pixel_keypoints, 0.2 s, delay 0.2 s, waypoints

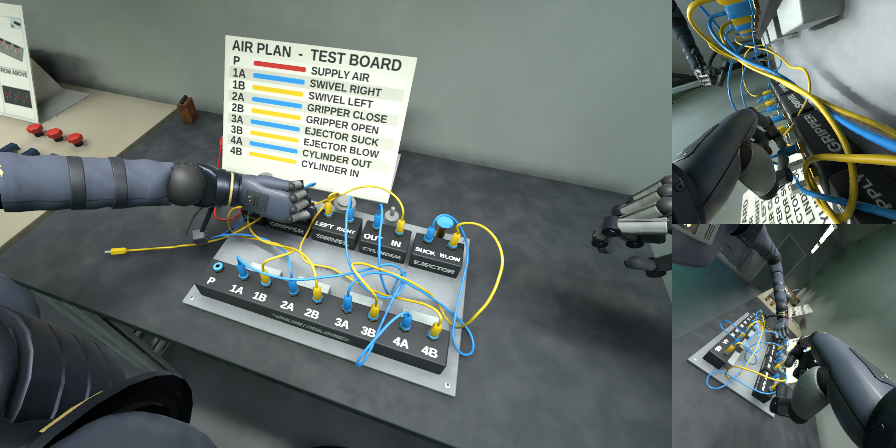R 313 38 375, -36 42 83, -88 -44 -16, 13, tips 17 27 106, 17 67 108, 6 43 74, -10 40 66, -22 39 60. L -60 -49 649, 56 -23 79, -78 -47 42, 1, tips 14 -34 107, 18 -57 109, 7 -45 63, -10 -43 56, -22 -42 50. Base. Head 26 49. Camera 522, 0 -66 -75

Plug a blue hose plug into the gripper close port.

R890477499779556500761539501t500500500i500500500m500500500r500500500l500500500 L423465475464443481475452476t499504500i500495500m500499499r500500500l500500500 B500500500
